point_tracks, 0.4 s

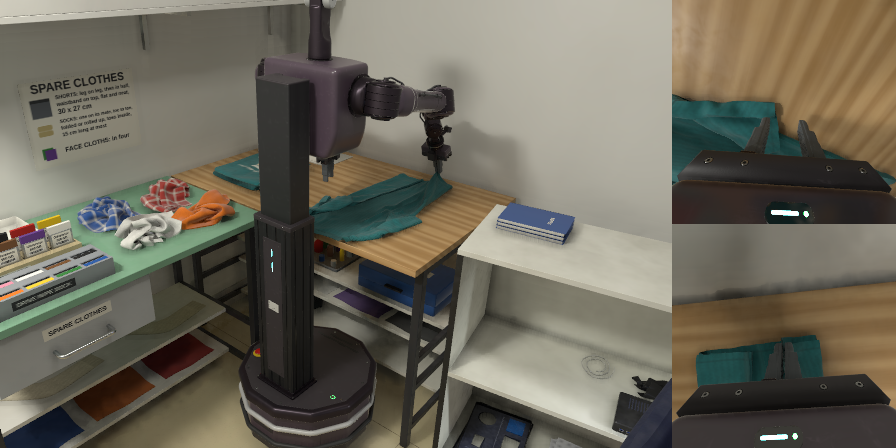R 421 -223 2290, 22 72 66, 77 29 -57, 3. L -30 -185 2158, 2 88 47, 38 -44 81, 40. Base. Camera 1661, 2 -90 -43
0: (434.7, 144.8, 2.211)
1: (435.3, 167.8, 2.296)
2: (440.1, 169.1, 2.284)
10: (326.5, 145.7, 2.101)
11: (330.3, 172.3, 2.182)
12: (324.2, 178.0, 2.134)
base: (0.000, 0.000, 0.000)

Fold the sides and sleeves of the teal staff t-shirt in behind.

0: (426.6, 150.5, 2.239)
1: (427.3, 172.8, 2.326)
2: (432.5, 174.3, 2.312)
10: (320.7, 148.1, 2.090)
11: (324.3, 174.8, 2.170)
12: (318.4, 180.6, 2.121)
